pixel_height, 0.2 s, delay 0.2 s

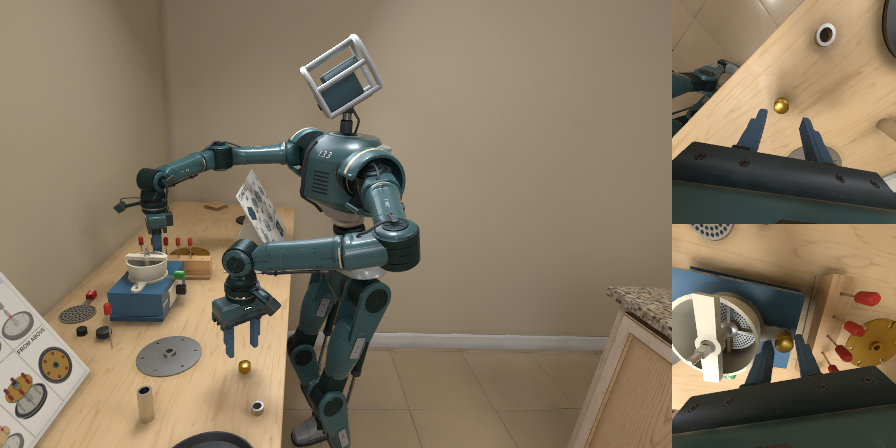R -478 483 1018, -1 100 1, -49 -1 87, 30. L -158 535 686, 0 100 1, -74 1 -67, 46. Base. Camera 606, 3 33 94, 100 -8 0

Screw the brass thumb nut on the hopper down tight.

R157253112500438500500 L241345071 B500500500
